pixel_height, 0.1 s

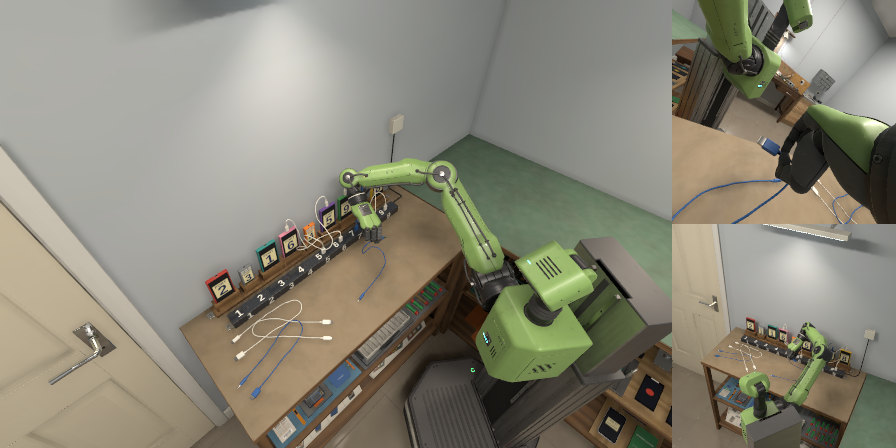R 103 878 770, 10 96 -27, 38 -29 -88, 0, tips 18 38 107, 19 51 109, 7 44 63, -10 43 56. Base. Camera 1041, -2 72 70, 100 3 0

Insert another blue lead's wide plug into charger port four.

R373241163t503521485i505480484m500500500r500500501 B500500548
